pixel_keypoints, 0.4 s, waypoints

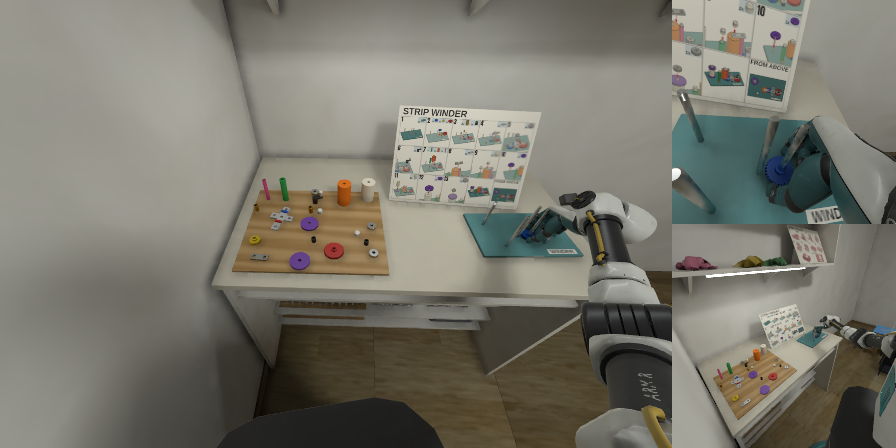R 570 24 764, -33 53 78, 42 -66 62, 27, tips 15 17 124, 15 73 126, 7 44 65, -10 42 58, -22 41 52. Base. Head -8 43. Camera 598, 0 -69 -72

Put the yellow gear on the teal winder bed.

R735475498t500501500i500502500m500500509r500499506l500499504 B500500500
